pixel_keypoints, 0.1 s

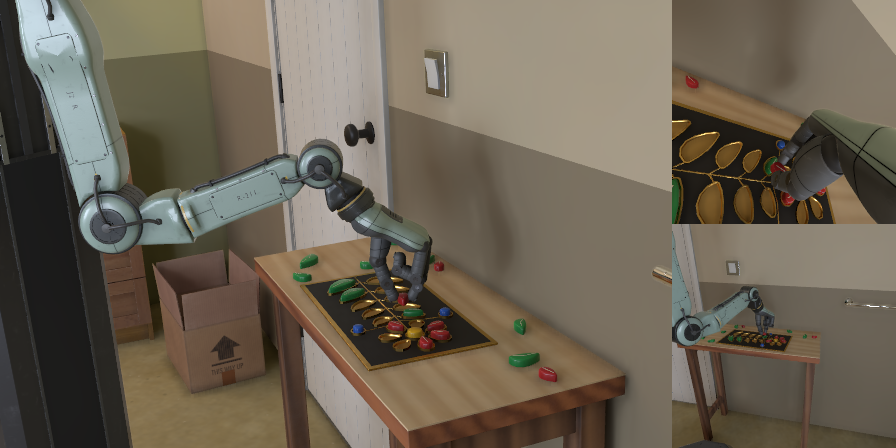R 113 113 1414, 6 95 30, 100 -4 -8, 5, tips 20 39 148, 21 71 150, 8 54 77, -14 52 68. Base. Camera 575, -7 -96 -29

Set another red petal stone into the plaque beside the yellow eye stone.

R573511482569615482581615481t501508498i501492498m500500499r500500500 B500500500
